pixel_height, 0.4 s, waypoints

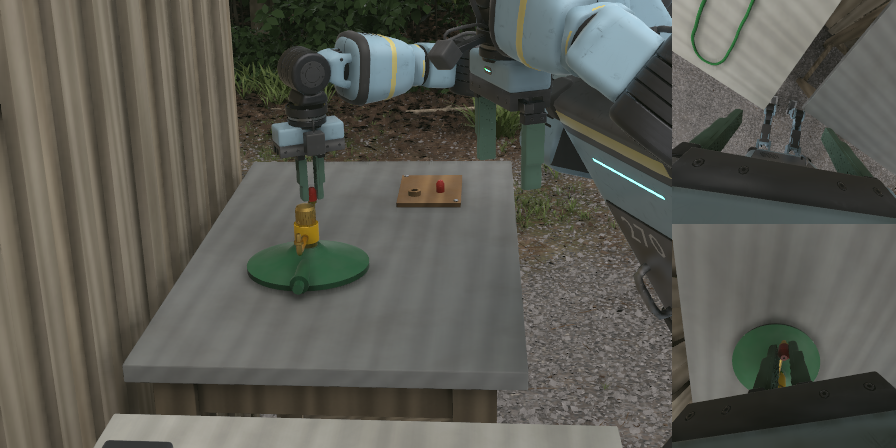R -66 591 1785, 1 100 1, 95 -1 31, 15. L 175 369 1192, 0 100 0, -27 0 96, 110. Base. Camera 693, -1 34 94, 100 4 0

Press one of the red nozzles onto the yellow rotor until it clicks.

R311191102500500500511 L507162323 B500500500
